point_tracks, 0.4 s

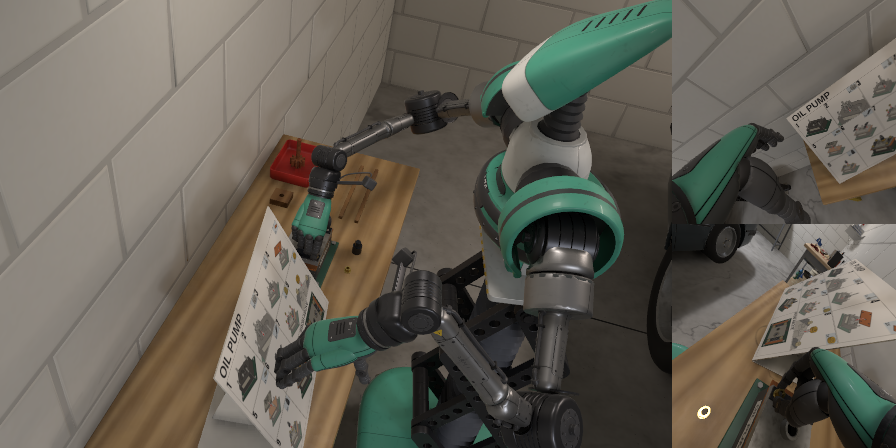R -48 66 1487, -10 73 67, -26 63 -73, 0, tips 15 35 124, 17 58 124, 6 44 67, -10 40 60, -21 41 54. L -16 216 943, -11 74 67, 99 14 0, 96, tips 15 12 123, 21 -106 124, 4 -106 125, -13 -107 122, -28 -104 102. Base. Camera 1132, 11 -74 -67
0: (318.6, 213.0, 1.407)
1: (315.6, 248.8, 1.495)
2: (313.0, 254.7, 1.480)
3: (0.015, 0.035, 0.124)
4: (0.017, 0.058, 0.124)
5: (0.006, 0.044, 0.067)
6: (-0.010, 0.040, 0.060)
7: (-0.021, 0.041, 0.054)
10: (332.4, 318.3, 0.862)
11: (363.1, 376.3, 0.943)
12: (284.4, 365.2, 0.942)
13: (0.015, 0.012, 0.123)
14: (0.021, -0.106, 0.124)
15: (0.004, -0.106, 0.125)
16: (-0.013, -0.107, 0.122)
17: (-0.028, -0.104, 0.102)
base: (0.000, 0.000, 0.000)

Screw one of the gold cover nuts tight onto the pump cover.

0: (318.7, 213.4, 1.406)
1: (317.5, 251.1, 1.491)
2: (310.1, 253.8, 1.481)
3: (0.015, 0.042, 0.122)
4: (0.017, 0.052, 0.122)
5: (0.006, 0.044, 0.064)
6: (-0.010, 0.041, 0.057)
7: (-0.021, 0.041, 0.053)
10: (332.3, 318.2, 0.863)
11: (363.0, 376.2, 0.943)
12: (284.4, 365.1, 0.942)
